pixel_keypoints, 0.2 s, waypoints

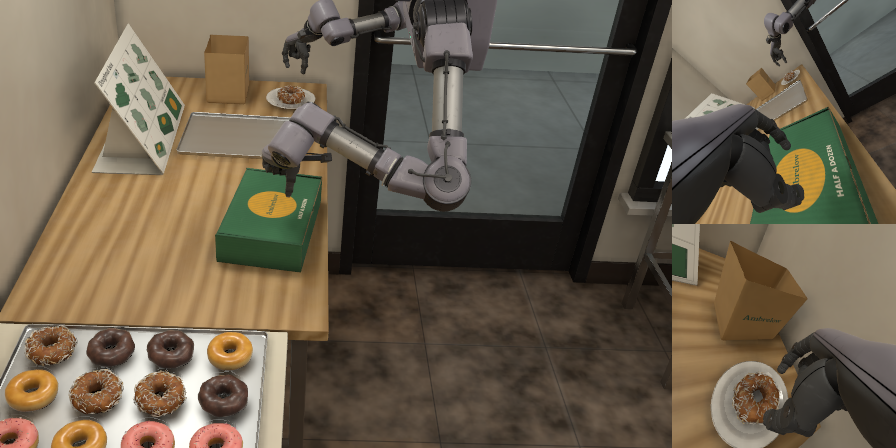R -126 -496 2376, -5 82 57, -69 -44 58, 31, tips 15 14 125, 23 78 125, 5 43 74, -11 40 66, -27 38 59. L -114 -96 1742, -9 71 70, 18 70 -69, 30, tips 15 -16 125, 23 -77 126, 5 -43 74, -11 -40 66, -27 -38 59. Base. Camera 1922, 5 -82 -57

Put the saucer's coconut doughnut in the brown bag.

R461223508467282506454273509t500500500i500500500m500500500r500500499l500500500 L452376500452445501449427499t500500500i500500500m500500499r500500499l500501499 B500500500
